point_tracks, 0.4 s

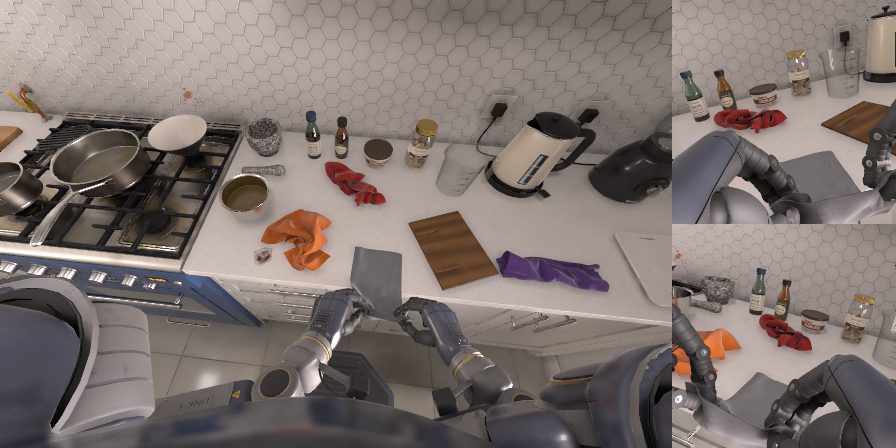R 140 199 539, -48 20 85, 5 -97 26, 0, tips 16 42 122, 24 54 124, 6 54 124, -10 43 56, -22 42 51. L 48 187 547, 51 25 82, -6 96 -26, 0, tips 15 -44 122, 23 -56 125, 7 -55 124, -11 -43 56, -22 -42 51. Base. Head 6 57. Camera 1095, 0 -54 -84
0: (450.7, 325.2, 0.437)
1: (401.3, 322.2, 0.536)
2: (401.2, 312.2, 0.541)
3: (0.016, 0.042, 0.122)
4: (0.024, 0.054, 0.124)
5: (0.006, 0.054, 0.124)
6: (-0.010, 0.043, 0.056)
7: (-0.022, 0.042, 0.051)
10: (327.7, 312.1, 0.448)
11: (357.3, 315.1, 0.544)
12: (357.7, 305.3, 0.549)
13: (0.015, -0.044, 0.122)
14: (0.023, -0.056, 0.125)
15: (0.007, -0.055, 0.124)
16: (-0.011, -0.043, 0.056)
17: (-0.022, -0.042, 0.051)
base: (0.000, 0.000, 0.000)
head: (0.098, 0.999)

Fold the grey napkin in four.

0: (451.2, 324.3, 0.433)
1: (401.5, 323.4, 0.531)
2: (401.3, 313.2, 0.537)
3: (0.018, 0.058, 0.116)
4: (0.022, 0.046, 0.121)
5: (0.006, 0.046, 0.121)
7: (-0.021, 0.041, 0.051)
10: (326.6, 311.1, 0.444)
11: (356.7, 316.3, 0.539)
12: (357.1, 306.4, 0.545)
13: (0.017, -0.058, 0.116)
14: (0.021, -0.047, 0.122)
15: (0.005, -0.048, 0.120)
16: (-0.010, -0.043, 0.056)
